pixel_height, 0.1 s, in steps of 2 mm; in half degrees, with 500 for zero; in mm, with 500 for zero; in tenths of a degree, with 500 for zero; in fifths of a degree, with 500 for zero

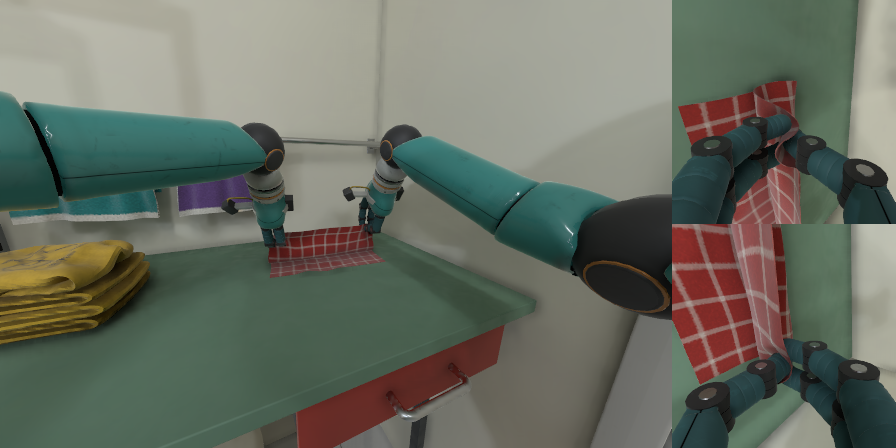R 80 145 560, -14 76 63, -17 -65 74, 0, tips 0 -3 145, 12 4 147, -12 3 148. L -133 155 494, -9 77 63, -12 -64 76, 0, tips 0 7 146, 12 -3 147, -12 -1 146. Base. Head -14 14. Camera 1087, 0 24 97, 100 0 0

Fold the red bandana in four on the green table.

R368229467497500499500t500522487i500482490m500481490 L277242462497500499500t500477486i500520490m500518490 B500500500
